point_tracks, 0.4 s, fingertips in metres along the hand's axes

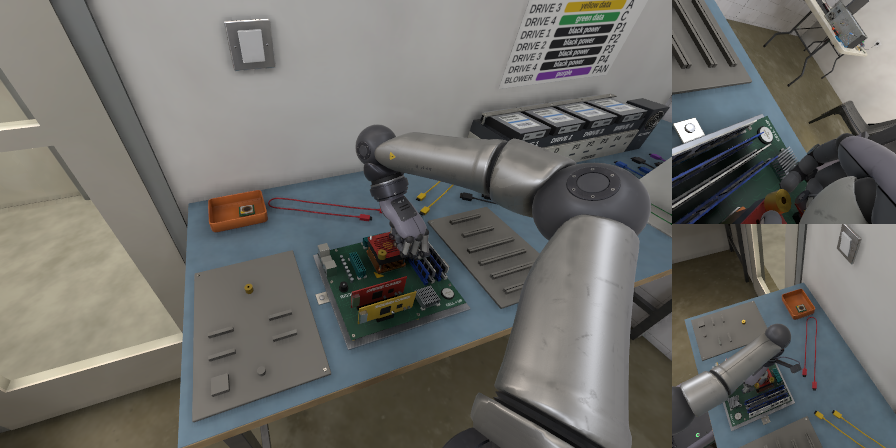R 130 51 564, 0 74 67, 54 57 -63, 11, tips 15 23 90, 14 56 92, 6 37 62, -8 34 55. Base. Head -30 42. Camera 474, 0 -74 -67
0: (415.9, 199.7, 0.484)
1: (398.8, 245.3, 0.574)
2: (410.1, 255.6, 0.555)
3 thumb: (0.015, 0.023, 0.090)
4 index: (0.014, 0.056, 0.092)
5 middle: (0.006, 0.037, 0.062)
6 ring: (-0.008, 0.034, 0.055)
base: (0.000, 0.000, 0.000)
head: (-0.525, 0.732)

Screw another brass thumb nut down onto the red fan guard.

0: (417.8, 199.1, 0.484)
1: (397.7, 250.2, 0.564)
2: (414.5, 250.2, 0.564)
head: (-0.527, 0.732)
